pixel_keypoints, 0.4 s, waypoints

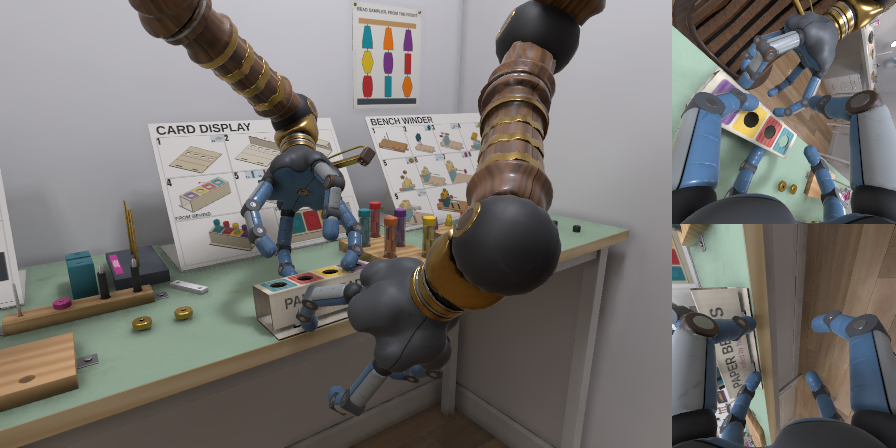R 26 161 568, -39 51 77, -33 70 -63, 111, tips 0 -65 179, 65 0 179, 0 65 179, -66 0 179. L -37 40 607, 13 81 -57, 48 -55 -68, 101, tips 0 60 179, 60 0 179, 0 -61 179, -60 0 179. Base. Camera 283, -2 -97 -25

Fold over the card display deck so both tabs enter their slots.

R564636502531626499504754504t500501500i500500500m500500500r513511498 L466445496494510498456572493t500500500i502500500m500501500r500500500 B500500500
